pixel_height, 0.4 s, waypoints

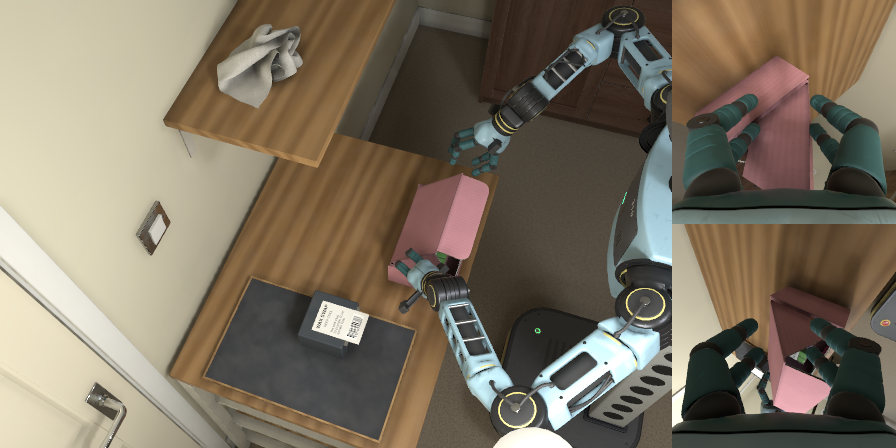R 220 1322 940, -54 84 -7, 83 53 -16, 53, tips 19 -35 131, 19 35 131, -19 34 131, -19 -32 131. L 87 1406 690, -24 76 61, -63 -60 49, 54, tips 18 35 131, 19 -35 131, -19 -36 131, -19 37 131. Base. Camera 1517, -6 86 50, 100 7 0

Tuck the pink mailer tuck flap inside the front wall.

R473163260512523490499t500500500i500500500m500501500r500497501 L412270107499500500501t500501500i500500500m500505500r500489499 B500500500
